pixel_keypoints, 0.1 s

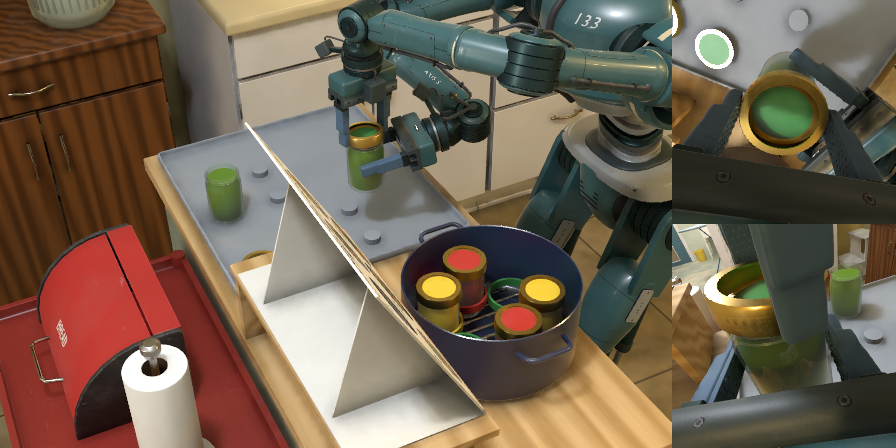R 46 -115 1784, -95 32 -4, -23 -59 78, 65. L 48 -160 1754, 3 80 59, 82 -36 45, 71. Base. Camera 1141, -5 -80 -60

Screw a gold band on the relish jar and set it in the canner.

R587364503531416501518382496 L525271502547355497507372506 B500500500
